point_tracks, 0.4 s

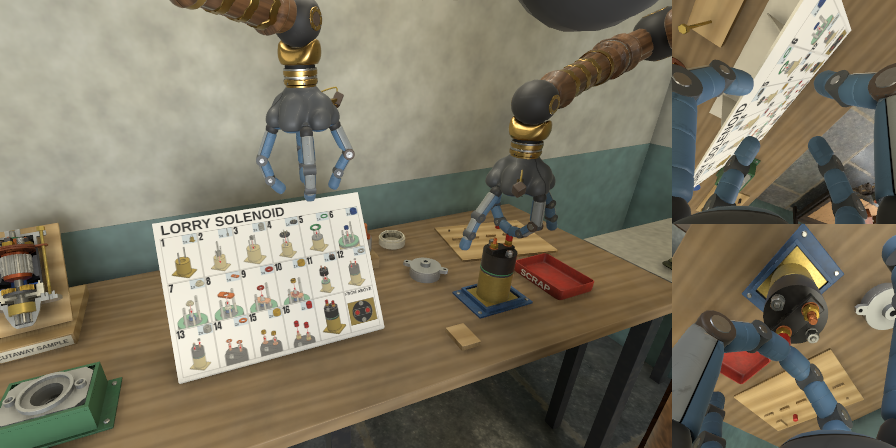R 385 23 851, 3 90 43, -33 -40 85, 0, tips 0 -6 160, 116 0 177, 0 7 161, -120 0 175. L -57 -81 752, 3 90 43, 99 -9 13, 83, tips 0 51 179, 52 0 179, 0 -51 178, -52 0 179. Base. Camera 569, -3 -90 -43
0: (518.3, 182.1, 0.799)
1: (511.8, 235.2, 0.843)
2: (505.4, 231.4, 0.860)
3: (0.000, -0.006, 0.160)
4: (0.116, 0.000, 0.177)
5: (0.000, 0.007, 0.161)
6: (-0.120, 0.000, 0.175)
10: (302.2, 119.4, 0.700)
11: (332.0, 179.7, 0.758)
12: (279.6, 183.8, 0.745)
13: (0.000, 0.051, 0.179)
14: (0.052, 0.000, 0.179)
15: (0.000, -0.051, 0.178)
16: (-0.052, 0.000, 0.179)
base: (0.000, 0.000, 0.000)

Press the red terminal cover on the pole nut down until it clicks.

0: (519.5, 173.9, 0.799)
1: (513.1, 227.5, 0.842)
2: (506.7, 223.9, 0.859)
3: (0.000, 0.001, 0.155)
4: (0.117, 0.000, 0.176)
5: (0.000, -0.006, 0.151)
6: (-0.117, 0.000, 0.176)
10: (302.2, 119.2, 0.700)
11: (332.0, 179.5, 0.758)
12: (279.5, 183.6, 0.745)
14: (0.051, 0.000, 0.179)
